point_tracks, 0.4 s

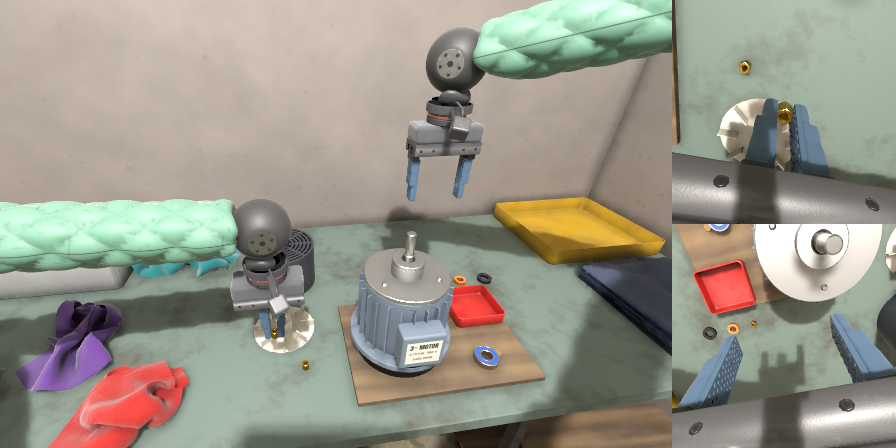R 177 -58 586, 0 86 50, -99 7 -12, 76. L -109 187 580, 0 87 50, -99 8 -13, 12. Camera 567, 0 -86 -50
0: (445.5, 122.1, 0.526)
1: (459.6, 189.0, 0.592)
2: (408.1, 192.0, 0.580)
10: (266.4, 275.2, 0.520)
11: (264.4, 329.5, 0.578)
12: (282.6, 327.4, 0.582)

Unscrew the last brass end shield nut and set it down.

0: (426.1, 136.3, 0.478)
1: (443.7, 207.4, 0.544)
2: (387.3, 211.0, 0.533)
10: (270.8, 313.7, 0.561)
11: (271.5, 360.1, 0.620)
12: (282.2, 358.9, 0.622)
